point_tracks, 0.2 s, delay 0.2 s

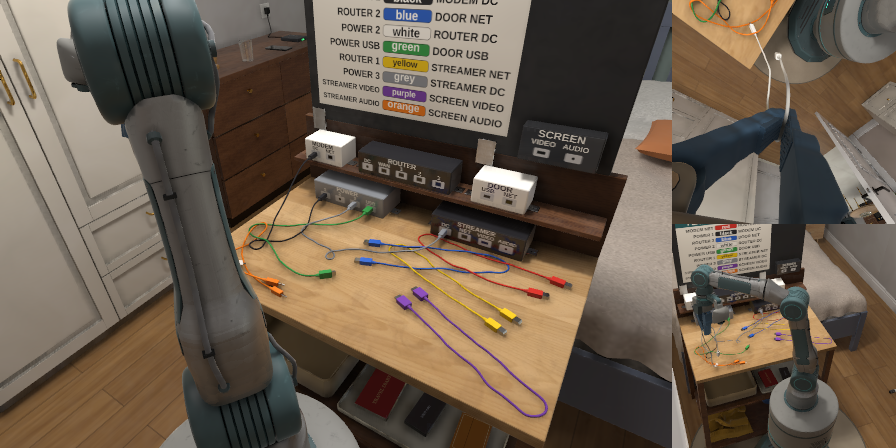R -348 -160 761, -12 90 43, -19 40 -90, 0. Base. Camera 645, -5 -83 -56
0: (127.0, 55.9, 0.710)
1: (135.9, 128.5, 0.770)
2: (128.9, 130.9, 0.752)
base: (0.000, 0.000, 0.000)

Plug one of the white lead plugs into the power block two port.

0: (126.2, 41.8, 0.701)
1: (132.8, 115.2, 0.765)
2: (125.0, 117.5, 0.747)
